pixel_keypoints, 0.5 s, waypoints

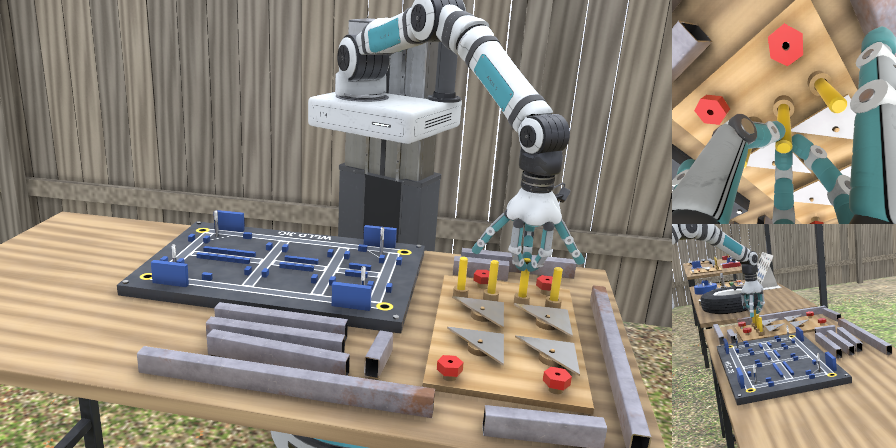R 371 73 1289, -2 93 36, -23 34 -91, 10, tips 0 -12 145, 99 -32 141, 8 11 146, -8 11 146, -97 -31 141. Base. Camera 597, 2 -94 -35

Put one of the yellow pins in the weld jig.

R668412521661496517662501524t500523484i500500500m486483486r515481485l506501503
